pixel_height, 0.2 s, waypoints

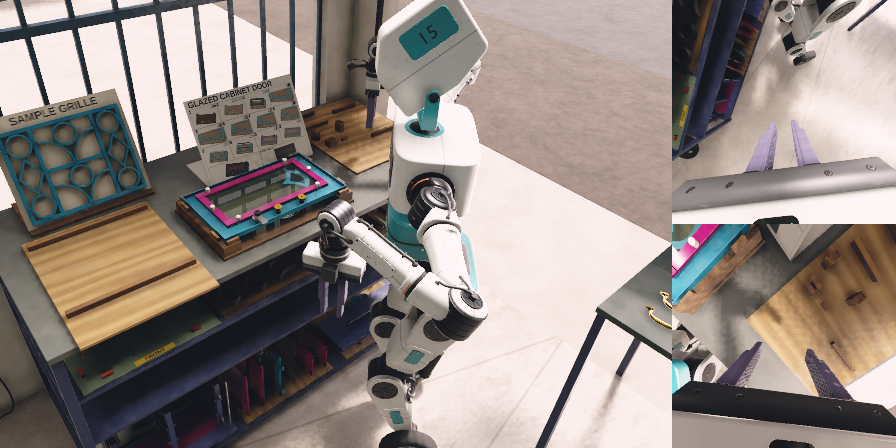R 164 958 1846, 0 100 -1, 14 1 99, 80. L 31 956 915, 0 100 0, 95 0 -30, 27. Base. Camera 1123, 3 61 79, 100 -4 0

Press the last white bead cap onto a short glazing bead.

R374115167501507499500 L331307168 B500500500
